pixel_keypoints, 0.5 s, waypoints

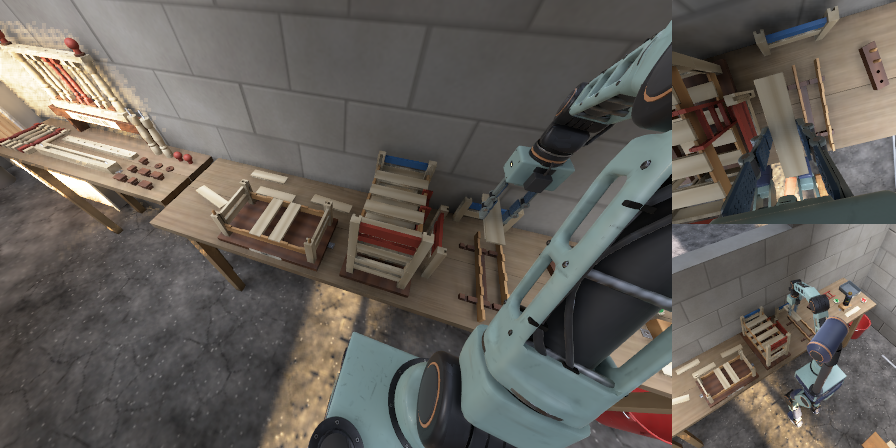R 432 -28 605, 1 60 80, 95 25 -20, 42. Base. Camera 715, 0 -61 -80

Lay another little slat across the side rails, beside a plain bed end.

R603395533577447525596453530
